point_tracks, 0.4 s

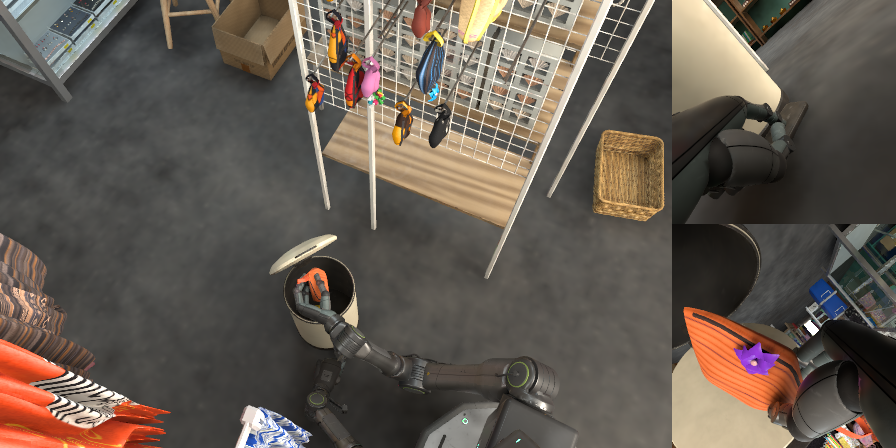R -74 174 1807, -8 -91 41, -91 24 34, 9, tips 18 41 148, 25 68 149, 5 67 148, -15 65 144, -33 66 130. L -1 551 2181, 10 17 98, -26 96 -14, 0, tips 39 -93 113, 34 -131 145, 6 -48 76, -11 -45 70, -26 -45 65. Camera 2194, -7 -45 -89
0: (314.0, 315.9, 1.758)
1: (315.5, 277.6, 1.802)
2: (307.3, 279.4, 1.811)
3: (0.018, 0.041, 0.148)
4: (0.025, 0.068, 0.149)
5: (0.005, 0.067, 0.148)
6: (-0.015, 0.065, 0.144)
7: (-0.033, 0.066, 0.130)
10: (331.4, 371.7, 2.064)
11: (334.2, 371.7, 2.180)
12: (335.5, 366.5, 2.183)
13: (0.039, -0.093, 0.113)
14: (0.034, -0.131, 0.145)
15: (0.006, -0.048, 0.076)
16: (-0.011, -0.045, 0.070)
17: (-0.026, -0.045, 0.065)

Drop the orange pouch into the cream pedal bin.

0: (315.9, 312.7, 1.826)
1: (314.1, 276.6, 1.876)
2: (308.7, 278.4, 1.884)
3: (0.016, 0.056, 0.143)
4: (0.024, 0.058, 0.146)
5: (0.005, 0.066, 0.148)
6: (-0.015, 0.064, 0.144)
10: (332.0, 372.3, 2.070)
11: (334.3, 373.6, 2.185)
12: (335.7, 368.3, 2.189)
14: (0.033, -0.113, 0.150)
15: (0.006, -0.048, 0.077)
